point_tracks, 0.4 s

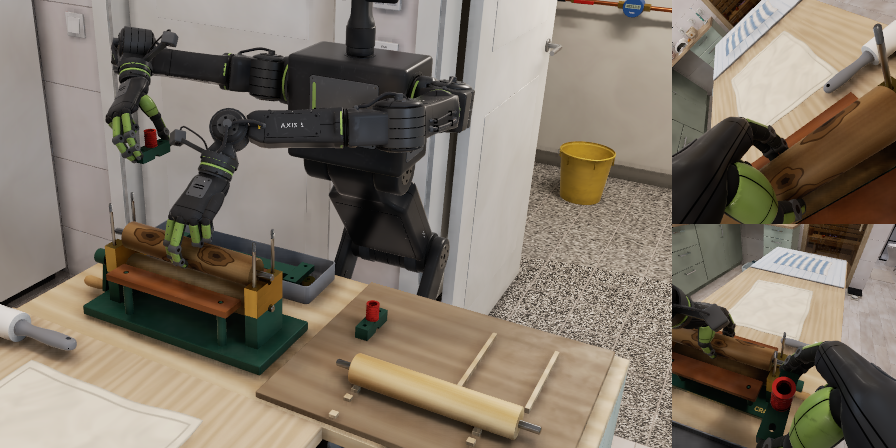R -351 -146 1531, 41 90 16, -47 36 -81, 74, tips 15 3 124, 23 92 126, 6 92 125, -10 43 56, -22 42 51. L -251 50 1393, -3 91 42, 47 -36 81, 42, tips 15 -20 124, 24 -77 125, 7 -77 125, -10 -42 57, -22 -41 51. Base. Camera 1648, 3 -90 -42
0: (121.4, 87.8, 1.512)
1: (166.0, 139.3, 1.569)
2: (133.6, 153.3, 1.493)
3: (0.015, 0.003, 0.124)
4: (0.023, 0.092, 0.126)
5: (0.006, 0.092, 0.125)
6: (-0.010, 0.043, 0.056)
7: (-0.022, 0.042, 0.051)
10: (186.9, 187.4, 1.343)
11: (200.8, 244.9, 1.418)
12: (178.7, 258.7, 1.368)
13: (0.015, -0.020, 0.124)
14: (0.024, -0.077, 0.125)
15: (0.007, -0.077, 0.125)
16: (-0.010, -0.042, 0.057)
17: (-0.022, -0.041, 0.051)
base: (0.000, 0.000, 0.000)

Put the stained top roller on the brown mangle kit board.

0: (121.7, 87.4, 1.512)
1: (163.9, 139.9, 1.563)
2: (136.5, 151.7, 1.499)
3: (0.017, 0.036, 0.120)
4: (0.022, 0.075, 0.126)
5: (0.007, 0.076, 0.123)
7: (-0.021, 0.042, 0.051)
10: (184.6, 141.7, 1.310)
11: (196.3, 204.6, 1.379)
12: (179.1, 214.1, 1.341)
13: (0.020, -0.062, 0.107)
14: (0.021, -0.053, 0.119)
15: (0.005, -0.054, 0.118)
16: (-0.010, -0.042, 0.056)
17: (-0.021, -0.041, 0.051)
